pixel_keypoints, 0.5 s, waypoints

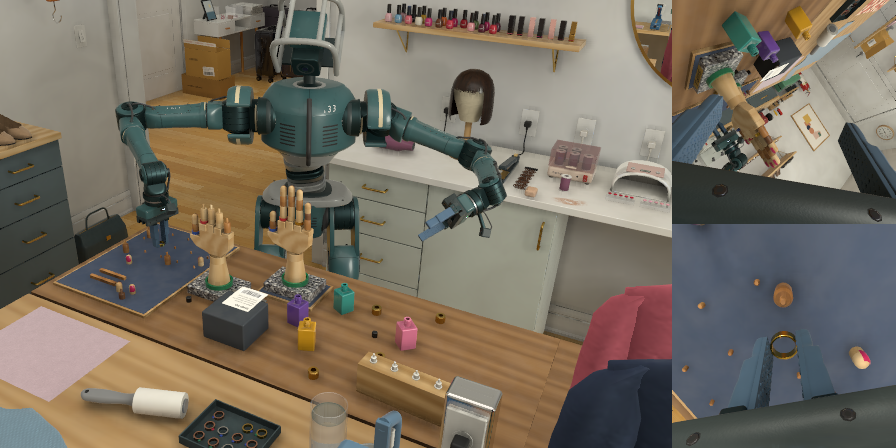R -501 48 1857, -3 89 45, -58 35 -73, 21. L 234 15 1663, -85 49 -20, 5 -31 -95, 100. Base. Camera 960, 3 -89 -45

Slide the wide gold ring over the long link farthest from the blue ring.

R345407426352468424346472431 L627474500 B500500500
